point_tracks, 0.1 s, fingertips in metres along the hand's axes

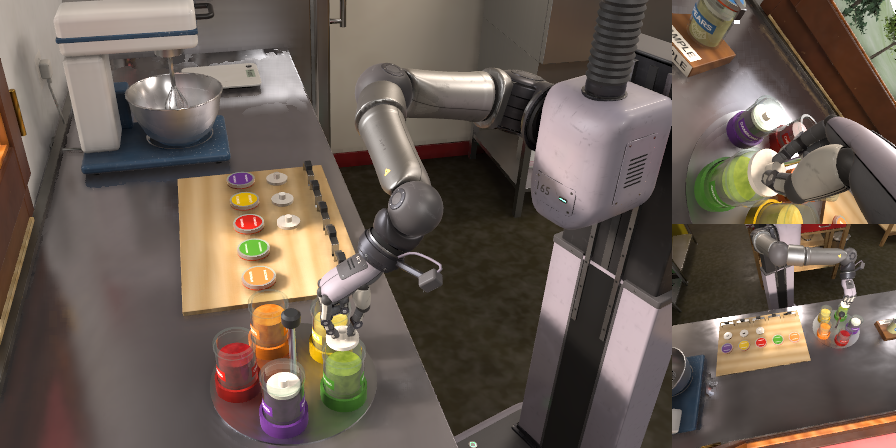R 10 146 990, 1 84 55, -98 12 -16, 2, tips 13 30 104, 13 51 105, 6 38 53, -8 36 47. Base. Camera 1658, 0 -84 -55
0: (342.4, 258.2, 0.924)
1: (350.2, 328.1, 0.992)
2: (334.9, 330.3, 0.988)
3 thumb: (0.013, 0.030, 0.104)
4 index: (0.013, 0.051, 0.105)
5 middle: (0.006, 0.038, 0.053)
6 ring: (-0.008, 0.036, 0.047)
base: (0.000, 0.000, 0.000)

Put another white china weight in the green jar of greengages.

0: (342.5, 261.7, 0.924)
1: (349.6, 331.8, 0.991)
2: (335.0, 333.9, 0.987)
3 thumb: (0.014, 0.042, 0.100)
4 index: (0.015, 0.040, 0.101)
6 ring: (-0.008, 0.036, 0.046)
